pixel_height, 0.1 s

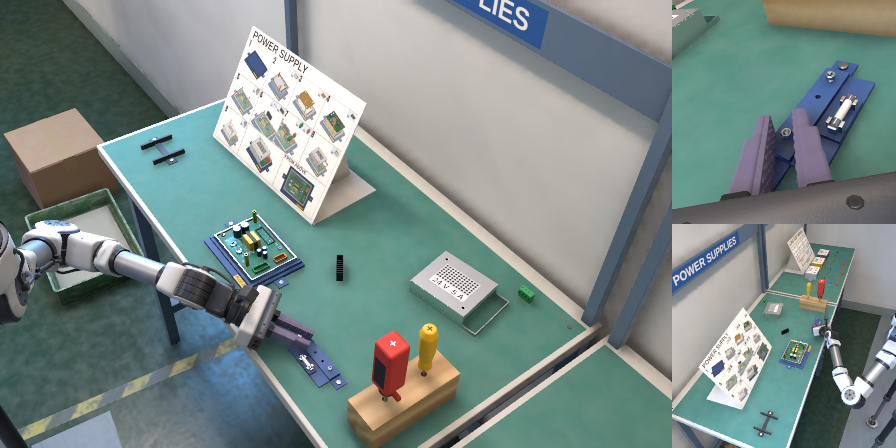R -55 1070 790, 90 36 -24, -26 0 -97, 15. Base. Camera 1094, 0 70 72, 100 0 0

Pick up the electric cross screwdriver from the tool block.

R304333036500500500508
